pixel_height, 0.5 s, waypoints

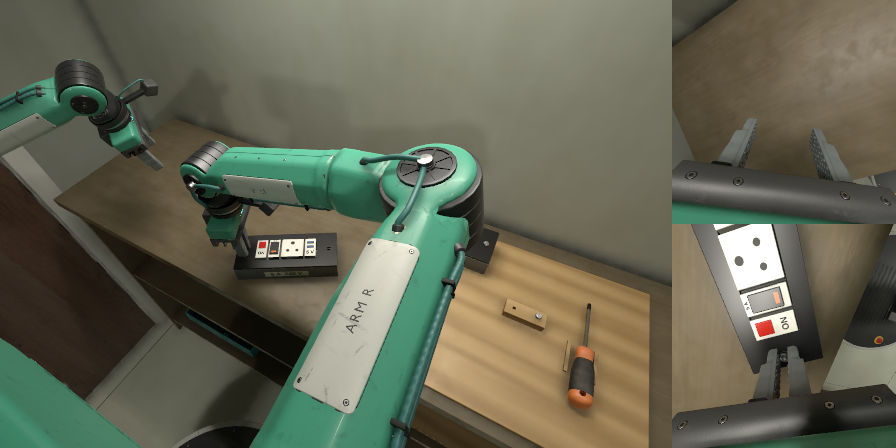R -217 578 445, 1 100 -1, -8 -1 -100, 9. L -440 489 653, 7 94 34, 43 28 -86, 61. Base. Camera 635, -3 76 65, 100 4 0

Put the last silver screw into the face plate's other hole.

R244242073501499500515 L151152146 B500500500
